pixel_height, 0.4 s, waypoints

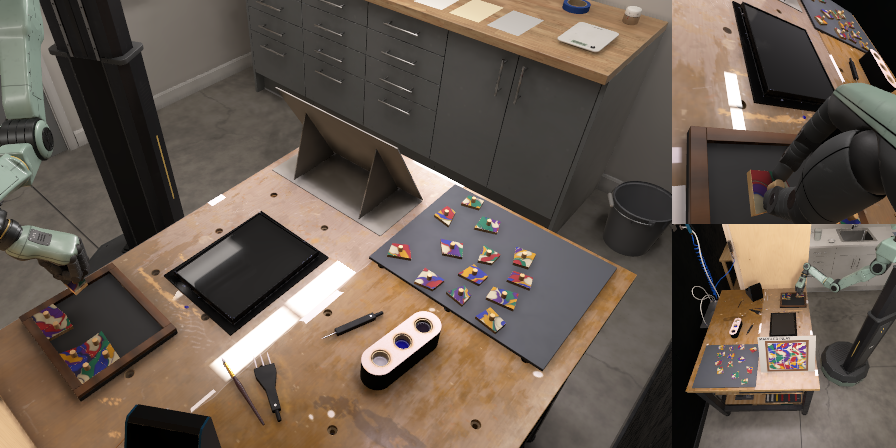R -584 922 791, 1 100 0, 98 0 17, 0, tips 19 42 149, 21 70 150, 8 52 87, -13 48 77. Base. Camera 1027, 0 69 72, 100 0 0

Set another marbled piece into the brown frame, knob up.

R061292058500496501500t500503500i500499500m500500500r500500500 B500500500
